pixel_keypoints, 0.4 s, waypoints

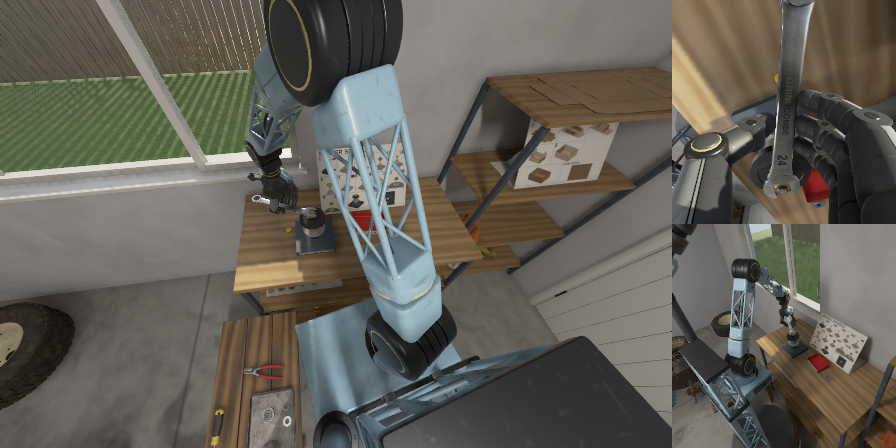R -206 -74 891, 3 54 84, 29 -81 51, 19, tips 0 -20 175, 30 23 178, 0 22 178, -30 22 178. Camera 855, 0 -60 -80

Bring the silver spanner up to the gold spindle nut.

R438449475445484482447476474t500521490i500482493m500485494r500486495
